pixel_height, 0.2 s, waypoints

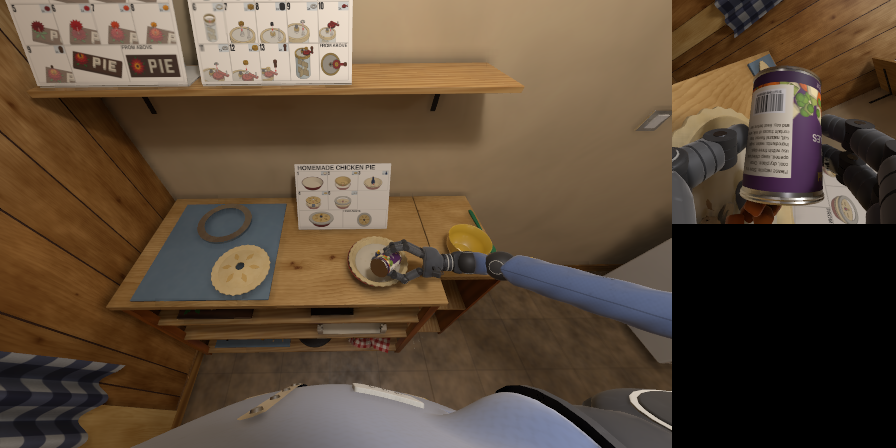R 187 703 434, -99 11 8, -5 -85 52, 59, tips 0 -41 176, 15 40 178, -15 40 178. Base. Head 0 49. Camera 835, 0 75 66, 100 1 0

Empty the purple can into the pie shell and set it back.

R388261132492501508485t500521494i500483497m500483496 B500500500 E500500
